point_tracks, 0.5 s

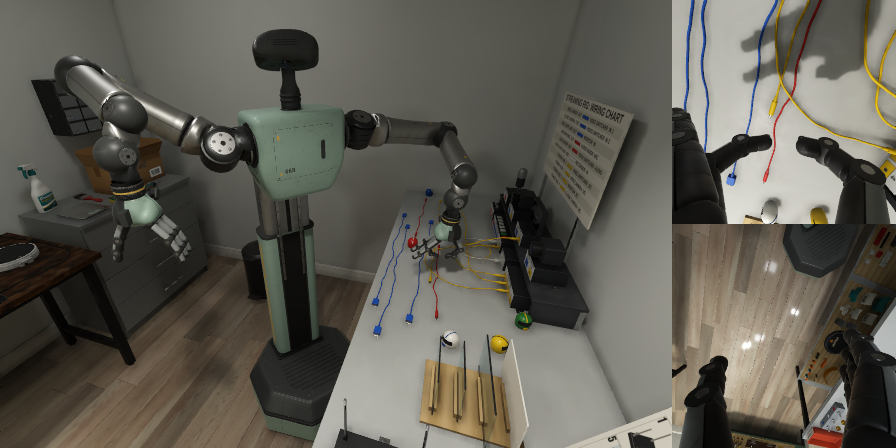R -427 69 742, 2 88 47, 100 -6 8, 126, tips 0 -75 145, 23 74 147, 0 74 147, -23 74 147. L 383 122 1166, -5 88 48, 99 8 -6, 24, tips 0 22 129, 23 -101 131, 0 -20 130, -23 -101 131. Base. Camera 764, -2 -89 -46
0: (134.2, 205.7, 0.686)
1: (117.4, 255.1, 0.736)
2: (183.0, 250.6, 0.748)
3: (0.000, -0.075, 0.145)
4: (0.023, 0.074, 0.147)
5: (0.000, 0.074, 0.147)
6: (-0.023, 0.074, 0.147)
10: (447.4, 228.0, 1.109)
11: (446.4, 257.2, 1.165)
12: (434.2, 256.1, 1.168)
13: (0.000, 0.022, 0.129)
14: (0.023, -0.101, 0.131)
15: (0.000, -0.020, 0.130)
16: (-0.023, -0.101, 0.131)
base: (0.000, 0.000, 0.000)

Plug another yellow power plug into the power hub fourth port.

0: (134.3, 205.9, 0.685)
1: (117.4, 255.2, 0.736)
2: (183.0, 250.8, 0.747)
10: (437.0, 243.2, 1.151)
11: (437.0, 271.1, 1.205)
12: (425.1, 268.5, 1.216)
14: (0.023, -0.103, 0.129)
16: (-0.023, -0.104, 0.128)
